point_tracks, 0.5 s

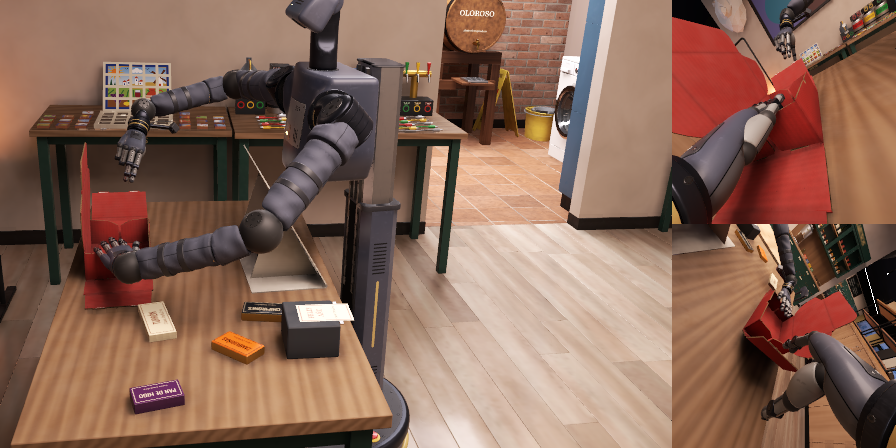R -605 -141 2145, -28 96 8, 22 15 -96, 96, tips 15 -10 124, 24 104 125, 7 105 125, -10 40 66, -21 39 60. L -523 130 1827, -19 60 78, 42 76 -49, 28, tips 55 -104 75, 26 -141 100, 5 -154 102, -17 -144 98, -40 -123 85. Base. Camera 790, 5 -94 -35
0: (139.8, 135.5, 2.135)
1: (130.0, 173.3, 2.201)
2: (128.1, 176.6, 2.089)
3: (0.015, -0.010, 0.124)
4: (0.024, 0.104, 0.125)
5: (0.007, 0.105, 0.125)
6: (-0.010, 0.040, 0.066)
7: (-0.021, 0.039, 0.060)
10: (124.2, 247.4, 1.734)
11: (128.7, 282.7, 1.816)
12: (123.3, 267.2, 1.839)
13: (0.055, -0.104, 0.075)
14: (0.026, -0.141, 0.100)
15: (0.005, -0.154, 0.102)
16: (-0.017, -0.144, 0.098)
17: (-0.040, -0.123, 0.085)
base: (0.000, 0.000, 0.000)

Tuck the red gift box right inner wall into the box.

0: (138.7, 151.9, 2.171)
1: (128.4, 191.5, 2.195)
2: (128.3, 190.2, 2.128)
3: (0.015, 0.018, 0.125)
4: (0.024, 0.081, 0.126)
5: (0.006, 0.080, 0.125)
10: (124.2, 252.3, 1.738)
11: (129.9, 287.8, 1.819)
12: (124.1, 272.1, 1.844)
13: (0.056, -0.102, 0.077)
14: (0.027, -0.141, 0.099)
17: (-0.042, -0.119, 0.089)
